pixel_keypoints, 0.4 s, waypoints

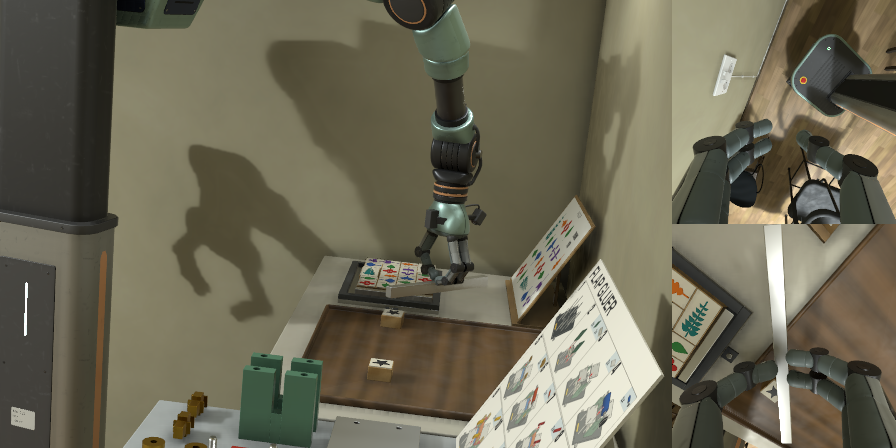R 182 103 1861, -9 97 21, 59 22 -77, 7, tips 0 -15 131, 12 10 131, -12 10 131. L -576 -65 2126, -9 97 21, 27 23 -94, 25, tips 0 22 145, 12 -21 146, -12 -21 146. Base. Camera 560, 9 -97 -21

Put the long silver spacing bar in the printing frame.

R569464567557555563567558570t500510494i500493496m500492496 L216362500214455499214447501t500501499i500500500m500500500 B500500500
